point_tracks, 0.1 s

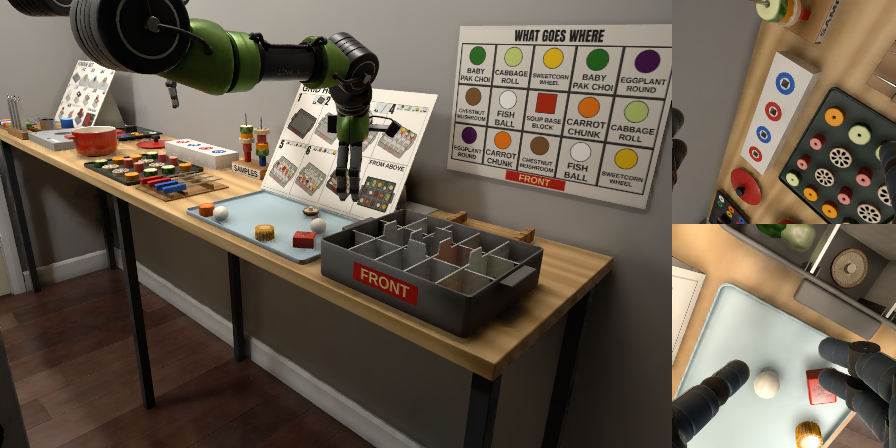R 29 -68 933, -1 94 34, -18 34 -93, 46, tips 0 -32 146, 12 31 147, -12 31 147. L -390 -373 1336, 16 61 77, -37 76 -53, 126, tips 0 75 145, 12 -74 147, -12 -74 147. Base. Camera 369, 1 -94 -35
0: (352.4, 121.8, 0.892)
1: (353.3, 182.0, 0.964)
2: (348.1, 191.6, 0.902)
3: (0.000, -0.032, 0.146)
4: (0.012, 0.031, 0.147)
5: (-0.012, 0.031, 0.147)
10: (170.6, 43.7, 1.243)
11: (174.2, 101.0, 1.297)
12: (202.9, 67.4, 1.375)
13: (0.000, 0.075, 0.145)
14: (0.012, -0.074, 0.147)
15: (-0.012, -0.074, 0.147)
base: (0.000, 0.000, 0.000)

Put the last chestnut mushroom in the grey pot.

0: (344.1, 119.5, 0.915)
1: (341.8, 178.3, 0.988)
2: (343.7, 187.6, 0.925)
3: (0.000, -0.033, 0.146)
4: (0.012, 0.032, 0.147)
